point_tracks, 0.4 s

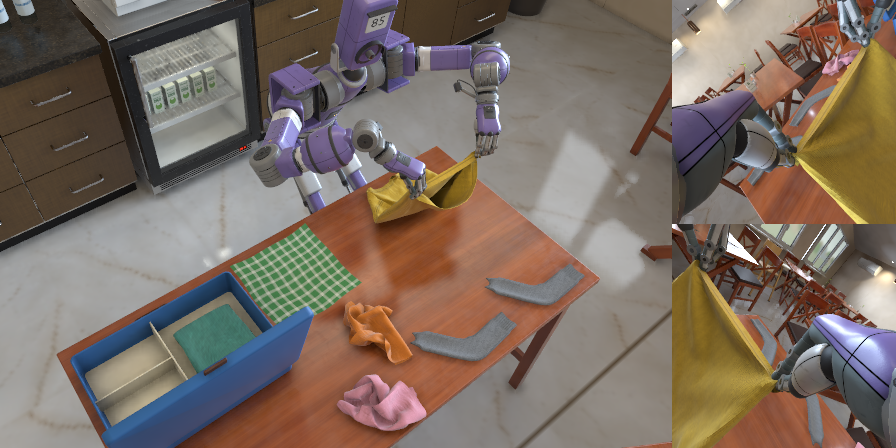R 216 -95 1677, 19 69 70, 93 10 -35, 0, tips 12 43 124, 21 49 125, 1 50 126, -12 47 121. L 421 -211 1782, -2 81 59, -5 -59 81, 0, tips 15 -42 125, 23 -53 127, 5 -46 124, -12 -47 121. Base. Camera 1486, 3 -64 -77
0: (408.6, 155.3, 1.593)
1: (409.7, 188.2, 1.681)
2: (416.8, 188.7, 1.674)
3: (0.012, 0.043, 0.124)
4: (0.021, 0.049, 0.125)
5: (0.001, 0.050, 0.126)
6: (-0.012, 0.047, 0.121)
10: (485.3, 113.7, 1.711)
11: (477.6, 149.4, 1.790)
12: (479.3, 152.8, 1.773)
13: (0.015, -0.042, 0.125)
14: (0.023, -0.053, 0.127)
15: (0.005, -0.046, 0.124)
16: (-0.012, -0.047, 0.121)
base: (0.000, 0.000, 0.000)

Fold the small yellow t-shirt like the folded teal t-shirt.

0: (398.0, 129.8, 1.576)
1: (400.4, 164.4, 1.663)
2: (407.6, 164.9, 1.655)
3: (0.019, 0.075, 0.107)
4: (0.019, 0.030, 0.116)
5: (0.005, 0.040, 0.120)
10: (476.8, 89.3, 1.694)
11: (469.7, 126.7, 1.772)
12: (471.2, 129.8, 1.755)
13: (0.019, -0.077, 0.108)
14: (0.019, -0.031, 0.116)
15: (0.005, -0.039, 0.121)
